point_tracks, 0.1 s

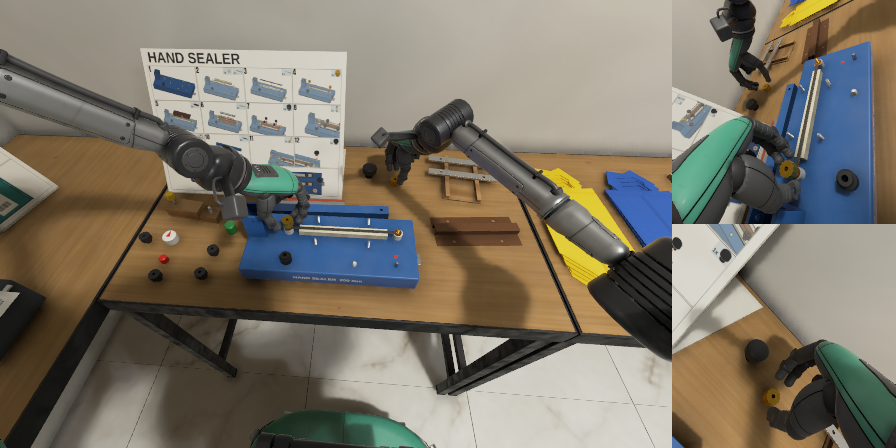R 143 -121 669, 1 61 79, -19 -78 60, 33, tips 15 23 124, 24 71 125, 6 71 125, -10 40 66, -21 39 59. L -93 -8 535, 1 61 79, -83 45 -34, 27, tips 15 -26 125, 24 -68 125, 6 -68 125, -10 -41 66, -21 -39 59. Base. Head 4 43. Camera 495, -1 -62 -79
0: (405.3, 127.1, 0.574)
1: (399.5, 179.5, 0.653)
2: (392.3, 164.4, 0.685)
3: (0.015, 0.023, 0.124)
4: (0.024, 0.071, 0.125)
5: (0.006, 0.071, 0.125)
6: (-0.010, 0.040, 0.066)
7: (-0.021, 0.039, 0.059)
10: (274.2, 170.1, 0.440)
11: (274.6, 224.3, 0.527)
12: (296.5, 213.3, 0.542)
13: (0.015, -0.026, 0.125)
14: (0.024, -0.068, 0.125)
15: (0.006, -0.068, 0.125)
16: (-0.010, -0.041, 0.066)
17: (-0.021, -0.039, 0.059)
base: (0.000, 0.000, 0.000)
head: (0.077, 0.746)

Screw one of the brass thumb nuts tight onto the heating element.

0: (405.3, 127.1, 0.574)
1: (399.5, 179.6, 0.653)
2: (392.3, 164.4, 0.685)
3: (0.015, 0.023, 0.125)
6: (-0.010, 0.041, 0.065)
10: (274.8, 170.6, 0.440)
11: (275.2, 224.7, 0.527)
12: (297.0, 213.8, 0.542)
15: (0.006, -0.067, 0.126)
16: (-0.010, -0.041, 0.065)
